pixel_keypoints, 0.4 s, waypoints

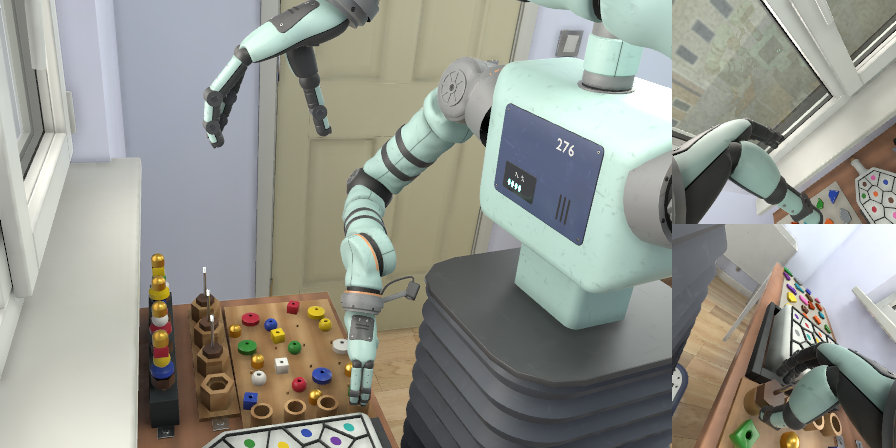R 38 250 946, -7 89 45, -13 44 -89, 39, tips 13 14 104, 20 66 105, 6 65 105. L -58 -85 548, -8 89 45, 92 -11 37, 81, tips 13 10 103, 18 -89 104, 3 -90 105. Base. Camera 705, 8 -89 -45

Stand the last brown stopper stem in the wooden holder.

R531649503525727500522762506t500505500i500495500m500495500 L439145500 B500500500
